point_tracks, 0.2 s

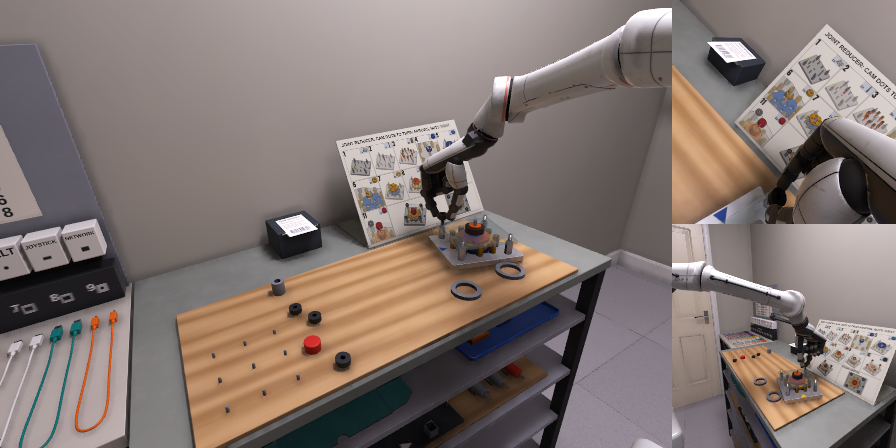R 265 -31 871, 11 91 39, -65 -23 73, 10, tips 21 45 176, 22 88 178, 9 64 89, -15 60 80, -31 60 72. Base. Camera 1257, -8 -91 -42
0: (442.2, 163.1, 0.824)
1: (447.1, 211.7, 0.860)
2: (436.8, 209.3, 0.882)
3: (0.021, 0.045, 0.176)
4: (0.022, 0.088, 0.178)
5: (0.009, 0.064, 0.089)
6: (-0.015, 0.060, 0.080)
7: (-0.031, 0.060, 0.072)
base: (0.000, 0.000, 0.000)

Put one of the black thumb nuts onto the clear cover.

0: (442.5, 165.1, 0.826)
1: (445.7, 213.1, 0.866)
2: (438.7, 211.4, 0.880)
3: (0.022, 0.051, 0.175)
4: (0.022, 0.082, 0.176)
5: (0.009, 0.063, 0.089)
